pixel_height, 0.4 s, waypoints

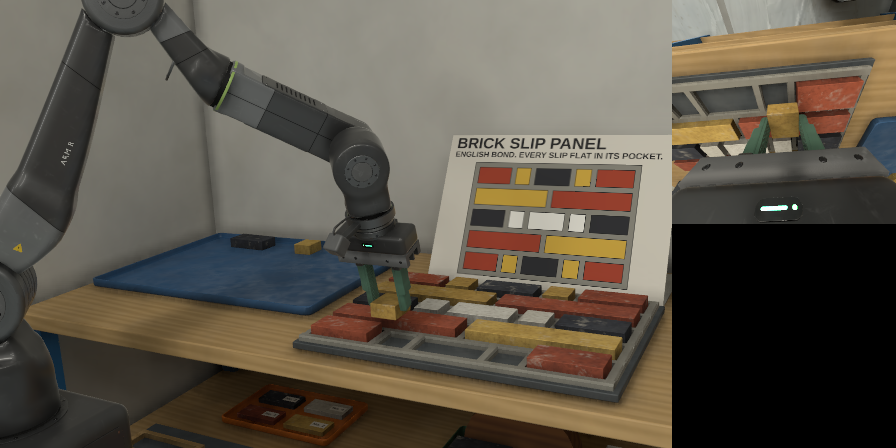R 55 358 1087, 15 96 25, -86 0 52, 41. Base. Camera 440, -1 22 98, 100 6 0

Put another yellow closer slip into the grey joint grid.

R393310069500500500460 B500500500
